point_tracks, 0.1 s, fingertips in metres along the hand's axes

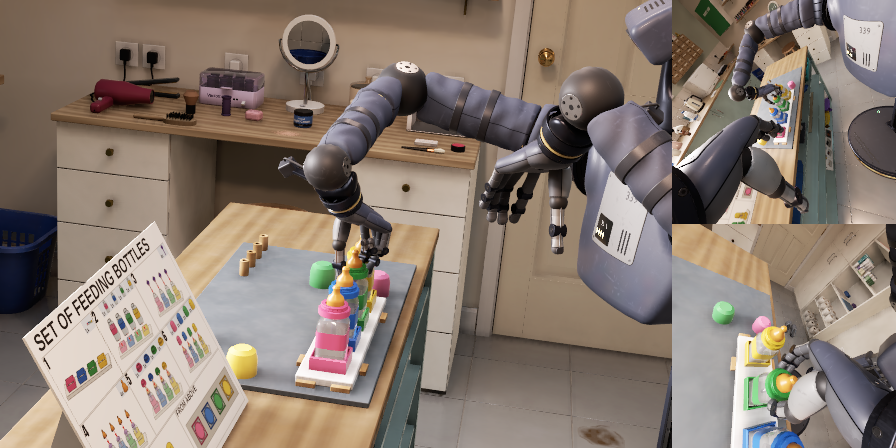R 30 73 1877, -8 95 32, 66 -19 72, 46, tips 15 15 124, 24 76 125, 6 76 126, -10 40 66, -21 39 60. L 253 7 1437, -8 95 32, 36 32 -88, 96, tips 15 12 123, 21 -106 124, 4 -106 125, -13 -107 122, -28 -104 102. Camera 784, 7 -95 -32
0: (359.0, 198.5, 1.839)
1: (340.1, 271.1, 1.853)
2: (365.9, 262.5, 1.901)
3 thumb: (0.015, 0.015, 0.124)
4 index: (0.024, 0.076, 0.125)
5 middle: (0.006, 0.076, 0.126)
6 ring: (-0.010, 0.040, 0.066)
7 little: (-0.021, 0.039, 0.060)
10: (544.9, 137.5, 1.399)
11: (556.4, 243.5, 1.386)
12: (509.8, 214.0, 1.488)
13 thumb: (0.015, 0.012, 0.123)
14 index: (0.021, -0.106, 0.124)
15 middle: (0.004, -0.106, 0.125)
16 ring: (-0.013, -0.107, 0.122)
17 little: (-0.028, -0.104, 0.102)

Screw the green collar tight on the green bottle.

0: (359.0, 199.2, 1.839)
1: (340.5, 268.7, 1.867)
2: (365.7, 265.9, 1.888)
3 thumb: (0.017, 0.041, 0.119)
4 index: (0.022, 0.064, 0.124)
5 middle: (0.006, 0.064, 0.122)
6 ring: (-0.010, 0.040, 0.063)
7 little: (-0.021, 0.039, 0.056)
10: (544.4, 137.4, 1.399)
11: (555.9, 243.3, 1.387)
12: (509.4, 213.8, 1.488)
